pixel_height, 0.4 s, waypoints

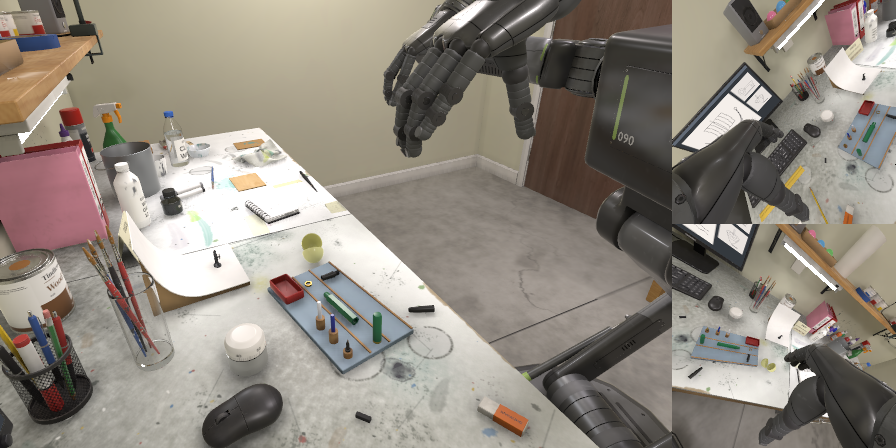R 152 162 755, 0 100 1, -99 0 -14, 96, tips 15 -12 123, 21 106 124, 4 106 125, -13 107 122, -28 104 102. L 119 117 383, 0 100 1, 99 0 14, 96, tips 15 12 123, 21 -106 124, 4 -106 125, -13 -107 122, -28 -104 102. Base. Camera 511, -2 48 88, 100 4 0

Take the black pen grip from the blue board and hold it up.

R423095348499500500500 L463128396499500500500 B510418581
